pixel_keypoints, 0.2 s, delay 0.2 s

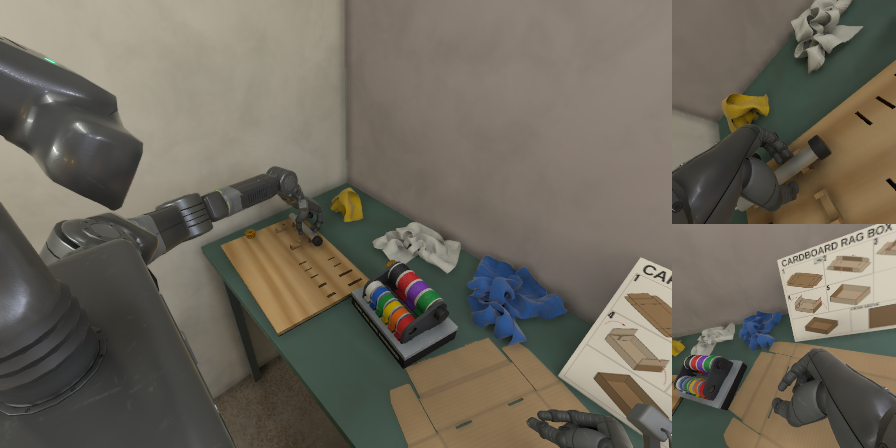R 309 294 520, -50 16 85, 85 -10 52, 3, tips 15 34 124, 16 60 126, 6 44 75, -10 40 66, -21 39 59. L -94 19 1144, -17 81 57, -82 21 -54, 33, tips 15 -23 124, 24 -71 125, 6 -71 125, -10 -40 66, -21 -39 60. Base. Camera 741, -3 -80 -60

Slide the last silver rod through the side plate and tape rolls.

R804840500699797498709786502t500500500i500500500m500500500r500500501l500500500 L475461501465509503477505498t500494500i500504500m500505500r500500500l500499500 B500500500
